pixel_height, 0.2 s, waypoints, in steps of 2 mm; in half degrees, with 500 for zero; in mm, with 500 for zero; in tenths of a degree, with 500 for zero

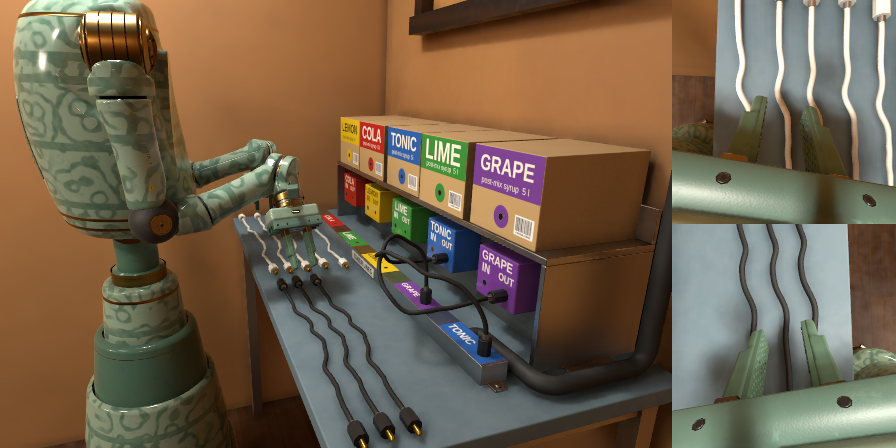R -70 361 931, 25 84 -48, -89 -1 -46, 31. L -226 360 1421, -8 84 53, 99 0 14, 31. Base. Camera 1253, 0 28 96, 100 1 0

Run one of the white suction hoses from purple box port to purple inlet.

R303261446502500501500 L263204447500500499500 B503550500
